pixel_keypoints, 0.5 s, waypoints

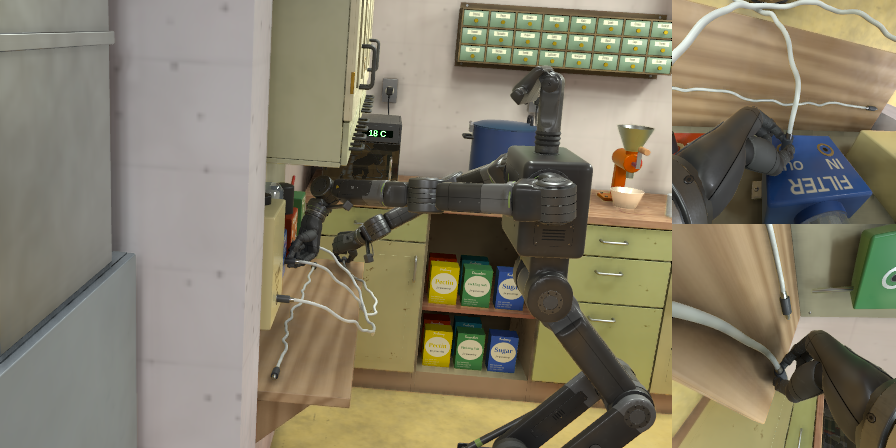R 27 121 2597, 1 54 84, -100 -8 6, 5, tips 16 33 124, 16 60 125, 7 45 62, -10 43 56, -22 42 51. L -123 89 2046, -67 44 -60, -22 -89 -41, 0, tips 21 -43 120, 14 -68 126, 7 -45 63, -10 -43 56, -22 -42 51. Base. Camera 794, 6 -97 -25

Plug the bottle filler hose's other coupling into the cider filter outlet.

R507524500508552500504551500t502516495i502488496m500500500r500500500l500500500 L486526502454544499455555499t498482491i507536485m500501500r500500500l500500500 B500500500
